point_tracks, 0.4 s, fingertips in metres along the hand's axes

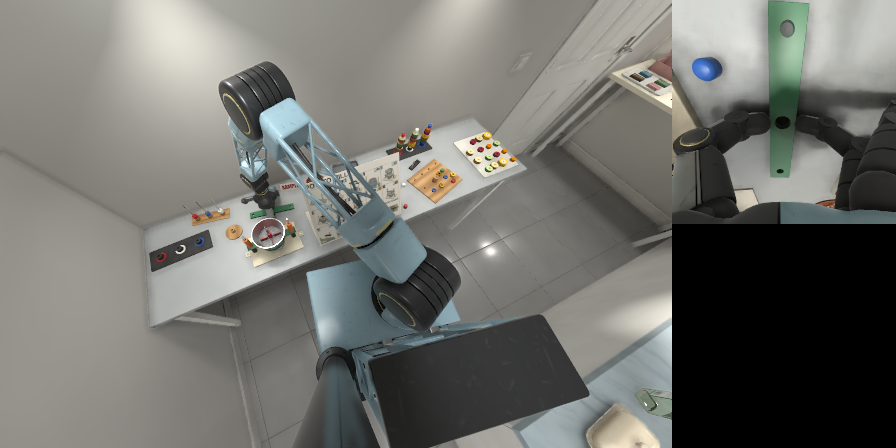R -321 -66 1131, 0 44 90, -26 -87 42, 28, tips 0 -28 157, 30 124 157, 0 23 160, -30 125 157. Base. Camera 982, 0 -45 -89
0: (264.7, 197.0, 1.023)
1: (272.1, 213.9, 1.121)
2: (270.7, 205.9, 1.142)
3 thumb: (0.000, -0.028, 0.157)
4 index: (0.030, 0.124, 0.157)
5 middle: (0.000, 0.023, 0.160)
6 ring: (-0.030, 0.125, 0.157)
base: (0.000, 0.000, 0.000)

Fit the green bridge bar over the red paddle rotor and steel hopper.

0: (264.9, 197.4, 1.025)
1: (271.9, 212.6, 1.127)
2: (271.1, 207.6, 1.140)
3 thumb: (0.000, -0.015, 0.151)
4 index: (0.030, 0.113, 0.166)
5 middle: (0.000, 0.002, 0.149)
6 ring: (-0.030, 0.114, 0.166)
